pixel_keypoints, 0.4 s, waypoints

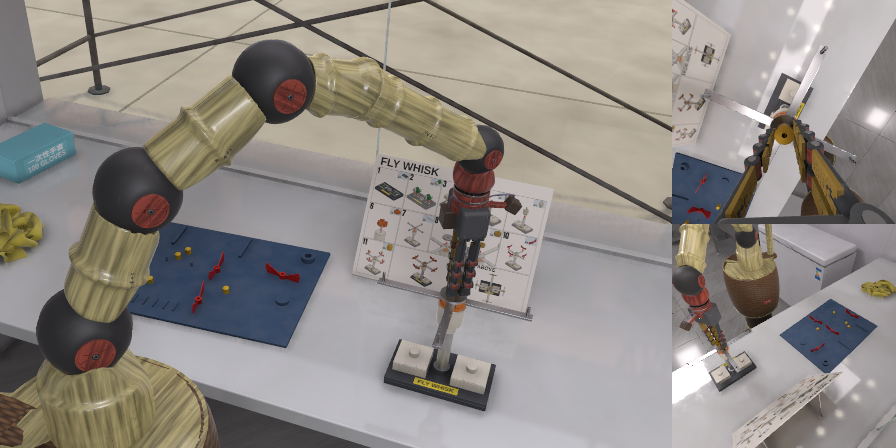R 226 105 1373, -5 83 56, 15 56 -82, 29. Base. Camera 1094, 4 -83 -55

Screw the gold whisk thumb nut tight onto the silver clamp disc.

R626508503619576500616594506 B500500500
